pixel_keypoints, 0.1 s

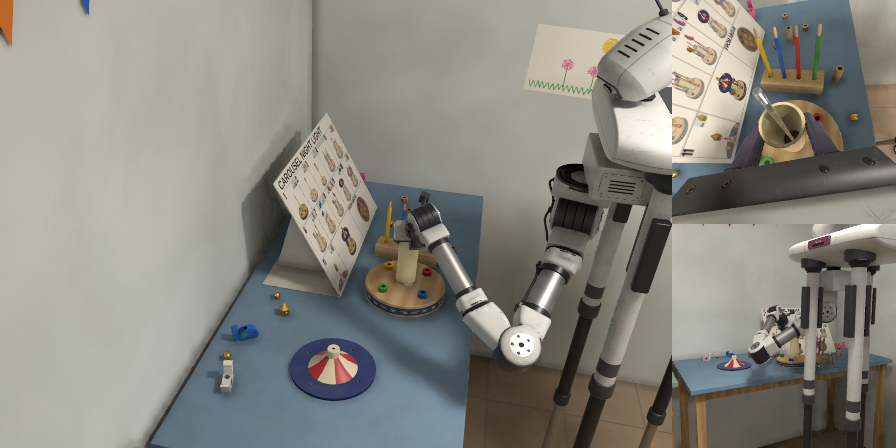R 200 43 1761, -5 24 97, 100 2 4, 53. Base. Camera 1912, 3 -86 -51

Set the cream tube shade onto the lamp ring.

R580510502560524502583524502
